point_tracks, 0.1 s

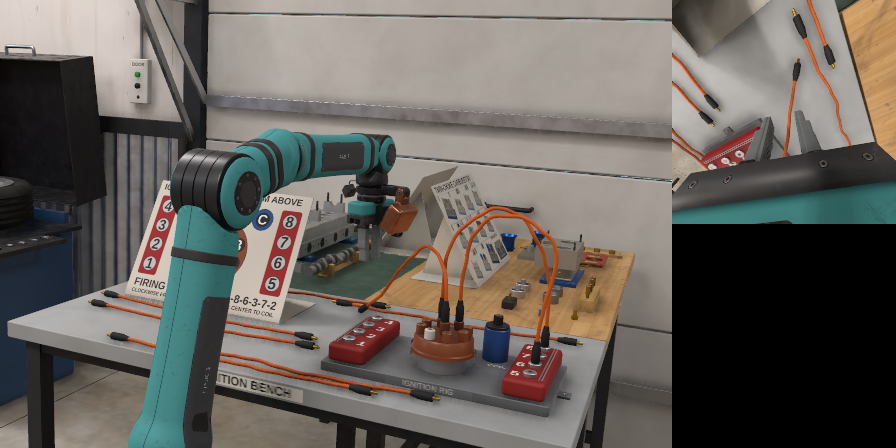R 75 67 1729, -2 99 17, 66 -11 74, 30. Base. Camera 539, 5 -98 -18
0: (370.5, 199.7, 1.709)
1: (361.6, 254.9, 1.711)
2: (375.8, 251.8, 1.748)
base: (0.000, 0.000, 0.000)

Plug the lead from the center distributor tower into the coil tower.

0: (368.3, 213.6, 1.747)
1: (355.4, 266.4, 1.757)
2: (372.0, 263.9, 1.789)
